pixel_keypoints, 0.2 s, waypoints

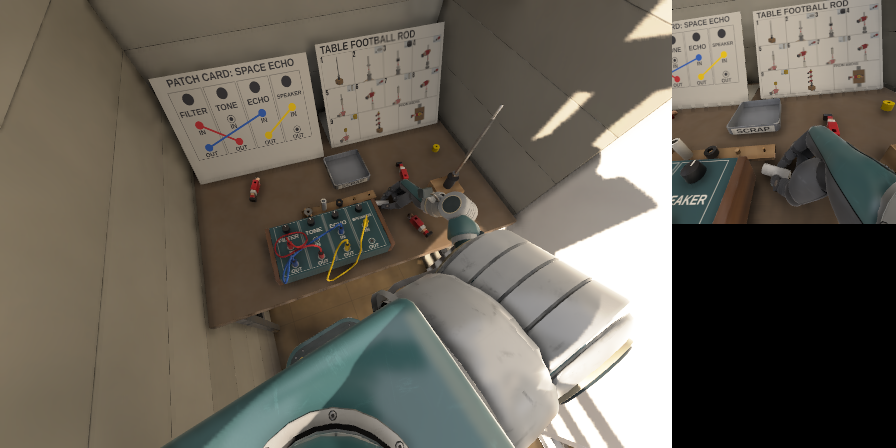R 152 -68 758, -67 34 66, -2 -90 44, 2, tips 17 34 124, 16 58 125, 7 44 65, -9 41 58, -21 40 52. Head -30 63. Camera 1398, 0 -45 -89

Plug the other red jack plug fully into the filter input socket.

R582441498548470501547464496t500516494i503484494m500500499r500500499l500500500
